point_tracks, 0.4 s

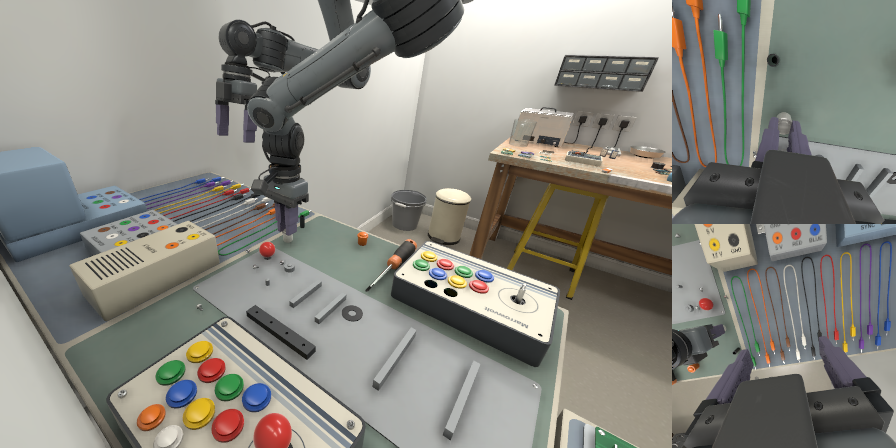R -251 -225 766, -14 93 35, -80 -31 51, 94. L -116 7 730, -4 88 48, 80 32 -52, 17. Base. Camera 400, 4 -88 -48
0: (235.8, 80.8, 0.724)
1: (249.5, 136.9, 0.737)
2: (220.7, 129.4, 0.795)
10: (284.5, 178.5, 0.673)
11: (291.9, 228.7, 0.720)
12: (280.8, 223.6, 0.740)
base: (0.000, 0.000, 0.000)

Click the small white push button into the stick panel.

0: (236.0, 81.0, 0.723)
1: (249.7, 137.1, 0.736)
2: (220.9, 129.7, 0.794)
10: (316.8, 178.2, 0.615)
11: (319.6, 231.5, 0.667)
12: (312.5, 228.4, 0.678)
